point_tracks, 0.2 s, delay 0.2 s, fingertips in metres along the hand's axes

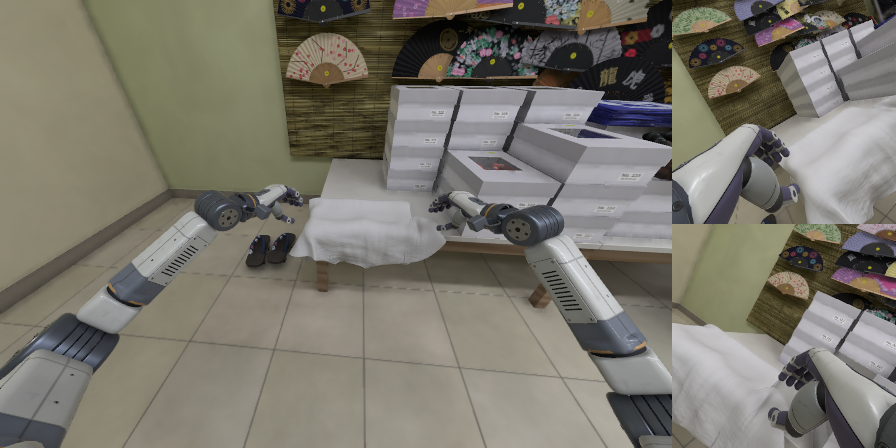R 285 -17 630, -29 39 87, -16 -92 36, 40, tips 15 19 124, 21 74 126, 4 74 125, -12 75 122, -27 77 109. L -122 -37 659, 44 43 79, -30 90 -32, 40, tips 15 -19 124, 21 -74 126, 4 -74 125, -13 -75 121, -28 -77 109. Base. Head 5 34. Camera 774, 0 -83 -57
0: (471.6, 195.9, 0.525)
1: (439.9, 226.9, 0.619)
2: (433.1, 207.5, 0.641)
3 thumb: (0.015, 0.019, 0.124)
4 index: (0.021, 0.074, 0.126)
5 middle: (0.004, 0.074, 0.125)
6 ring: (-0.012, 0.075, 0.122)
7 little: (-0.027, 0.077, 0.109)
10: (265.8, 187.7, 0.564)
11: (289.8, 219.5, 0.649)
12: (297.2, 201.5, 0.669)
13 thumb: (0.015, -0.019, 0.124)
14 index: (0.021, -0.074, 0.126)
15 middle: (0.004, -0.074, 0.125)
16 ring: (-0.013, -0.075, 0.121)
17 little: (-0.028, -0.077, 0.109)
base: (0.000, 0.000, 0.000)
head: (0.083, 0.601)

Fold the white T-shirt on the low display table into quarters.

0: (462.5, 193.8, 0.537)
1: (433.0, 224.5, 0.632)
2: (426.4, 205.3, 0.653)
4 index: (0.021, 0.075, 0.126)
10: (270.2, 187.1, 0.568)
11: (292.7, 218.9, 0.654)
12: (300.1, 201.0, 0.674)
13 thumb: (0.015, -0.020, 0.124)
14 index: (0.021, -0.075, 0.126)
15 middle: (0.004, -0.075, 0.125)
16 ring: (-0.012, -0.075, 0.121)
17 little: (-0.028, -0.077, 0.110)
